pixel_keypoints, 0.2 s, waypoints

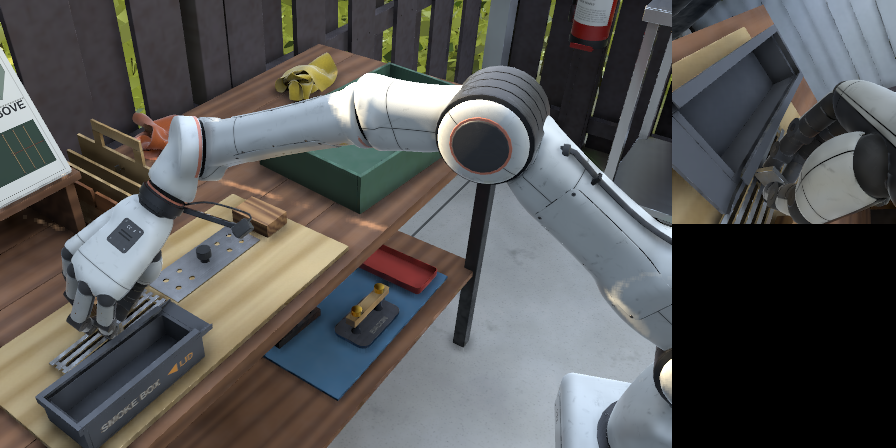R -331 140 981, -36 65 67, -51 47 -72, 6, tips 22 52 177, 34 78 179, 9 81 178, -14 57 94, -30 55 84. Camera 750, 0 -80 -60

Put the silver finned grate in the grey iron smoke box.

R287566500282634498271645502t500504500i500499499m500495500l500500500
